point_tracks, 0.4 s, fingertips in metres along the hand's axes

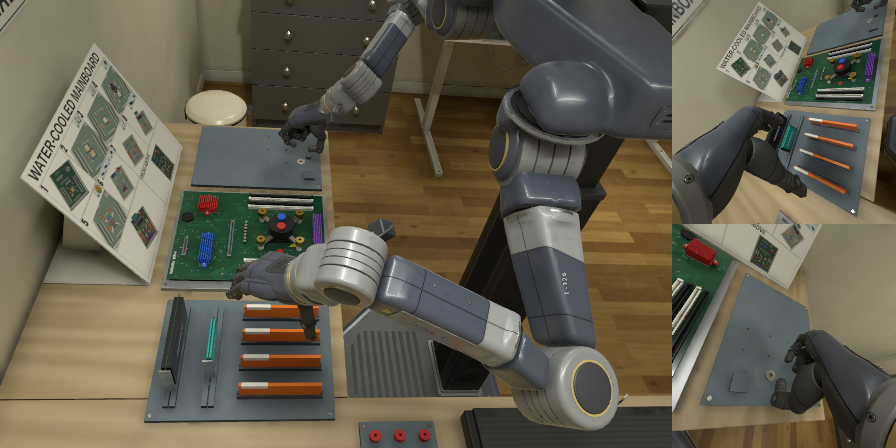R -81 -179 1260, -11 69 72, -95 -28 12, 16, tips 17 25 106, 17 68 108, 6 44 74, -10 40 66, -21 39 59. L -80 121 755, -10 69 72, 75 53 -40, 96, tips 15 12 123, 21 -106 124, 4 -106 125, -13 -107 122, -28 -104 102. Base. Camera 825, 10 -69 -72
0: (304.4, 106.5, 1.174)
1: (308.2, 150.7, 1.258)
2: (294.2, 146.9, 1.262)
3 thumb: (0.017, 0.025, 0.106)
4 index: (0.017, 0.068, 0.108)
5 middle: (0.006, 0.044, 0.074)
6 ring: (-0.010, 0.040, 0.066)
7 little: (-0.021, 0.039, 0.059)
10: (282.0, 252.6, 0.669)
11: (308.7, 331.4, 0.732)
12: (252.0, 283.6, 0.779)
13 thumb: (0.015, 0.012, 0.123)
14 index: (0.021, -0.106, 0.124)
15 middle: (0.004, -0.106, 0.125)
16 ring: (-0.013, -0.107, 0.122)
17 little: (-0.028, -0.104, 0.102)
base: (0.000, 0.000, 0.000)

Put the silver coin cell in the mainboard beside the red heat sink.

0: (303.9, 114.0, 1.188)
1: (307.9, 157.4, 1.272)
2: (293.4, 153.4, 1.276)
3 thumb: (0.017, 0.024, 0.107)
4 index: (0.018, 0.070, 0.108)
5 middle: (0.006, 0.043, 0.075)
7 little: (-0.021, 0.039, 0.060)
10: (281.9, 252.9, 0.669)
11: (308.6, 331.6, 0.732)
12: (252.0, 283.8, 0.779)
